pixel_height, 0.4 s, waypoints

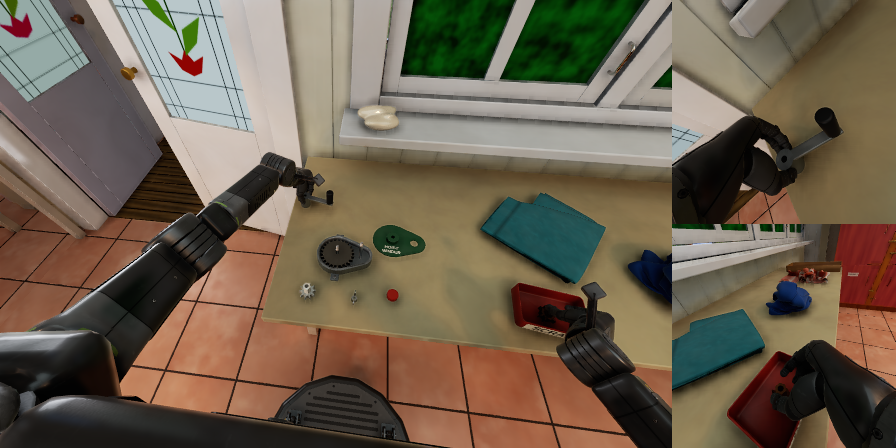R 520 615 233, 2 77 64, 100 0 -3, 16, tips 15 25 124, 15 69 126, 7 43 73, -10 40 63, -22 39 58. L -102 639 617, 0 100 0, -29 0 -96, 24, tips 15 -27 124, 24 -65 125, 7 -66 125, -10 -43 56, -22 -42 51. Base. Head 7 51. Camera 679, 0 79 62, 100 0 0

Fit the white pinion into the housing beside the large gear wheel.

R494297085500454500500t500500500i500499500m500500501r500500503l500500500 L304196039500500500485t503470489i498513496m499515494r500500500l501500501 B500500500 E500500
